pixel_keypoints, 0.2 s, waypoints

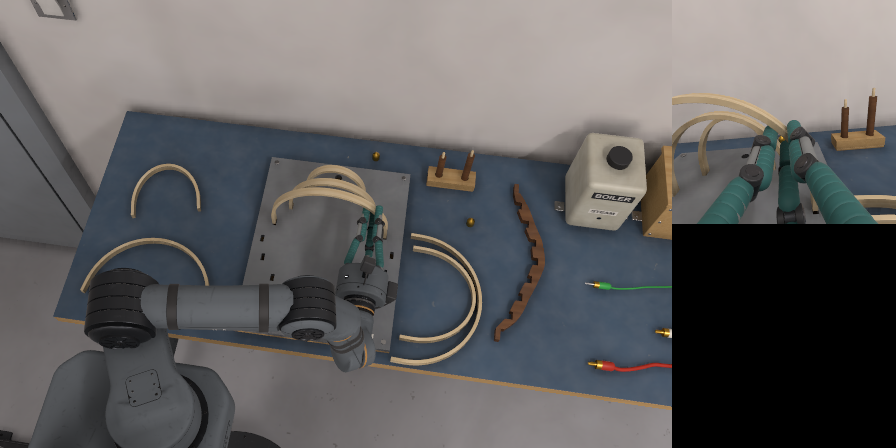R 77 -23 1459, 15 -88 46, 78 -18 -60, 14. Base. Camera 1400, 0 -47 -88

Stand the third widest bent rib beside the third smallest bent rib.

R528561504531486501539483507
